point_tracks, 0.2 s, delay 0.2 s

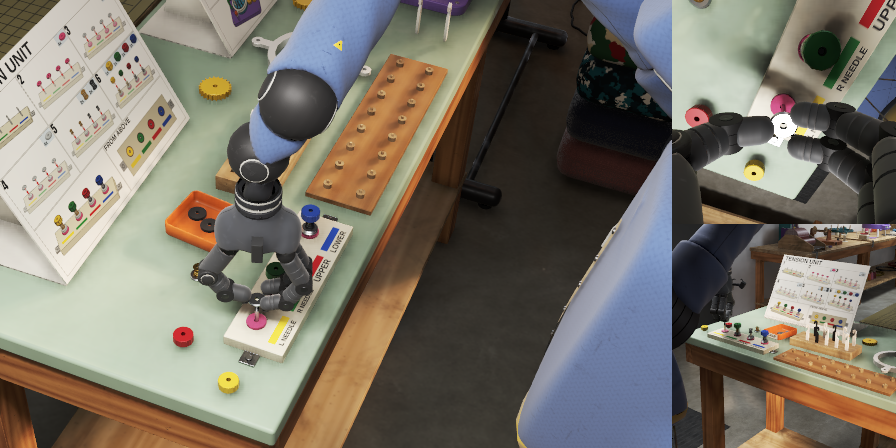R -108 103 1538, -6 72 69, 100 3 5, 11, tips 0 -20 159, 15 14 160, -15 14 160. Base. Camera 2071, 6 -72 -69
0: (257.1, 235.6, 1.455)
1: (244.9, 297.7, 1.537)
2: (267.8, 298.2, 1.538)
3: (0.000, -0.020, 0.159)
4: (0.015, 0.014, 0.160)
5: (-0.015, 0.014, 0.160)
base: (0.000, 0.000, 0.000)

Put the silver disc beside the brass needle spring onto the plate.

0: (256.8, 239.2, 1.460)
1: (248.7, 301.0, 1.542)
2: (263.3, 301.3, 1.543)
3: (0.000, -0.015, 0.156)
4: (0.015, 0.010, 0.158)
5: (-0.015, 0.010, 0.158)
